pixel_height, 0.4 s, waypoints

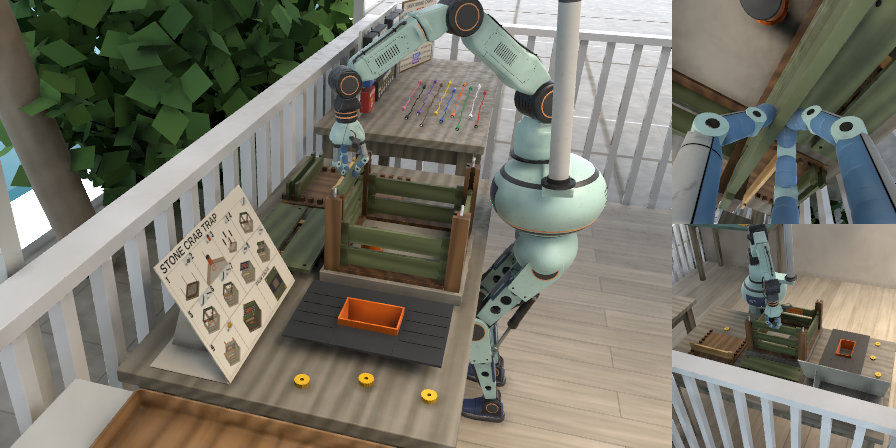R 54 703 1628, 8 100 -1, -96 8 27, 5, tips 0 -16 146, 7 6 144, -4 5 146. Base. Camera 951, 1 47 88, 100 -3 0

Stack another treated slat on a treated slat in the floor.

R348176231500500500495t500499500i501500500m499500500 B501500500
